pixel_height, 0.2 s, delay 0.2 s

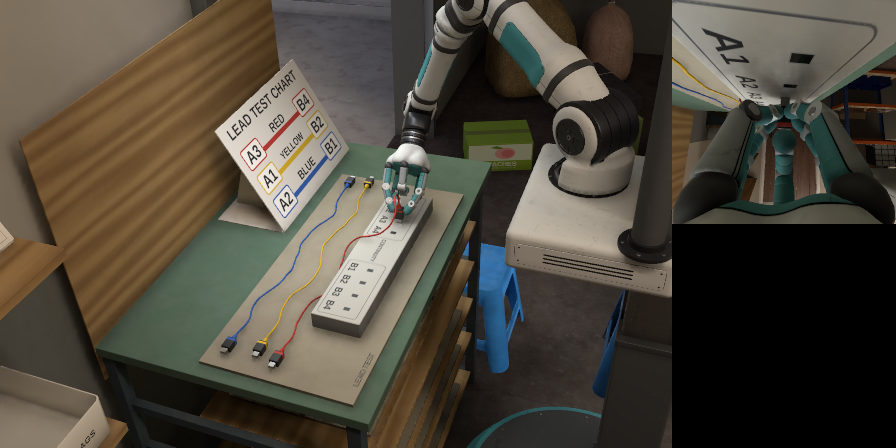R 74 1037 1502, -25 67 -70, 41 -58 -70, 18, tips 0 -14 146, 14 -5 147, 12 12 150, 13 -17 93, -14 -6 150. Base. Camera 1122, -4 58 81, 100 8 0

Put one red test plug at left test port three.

R400207083500500500485t500500500i500500500m490493494r500500501l512506494
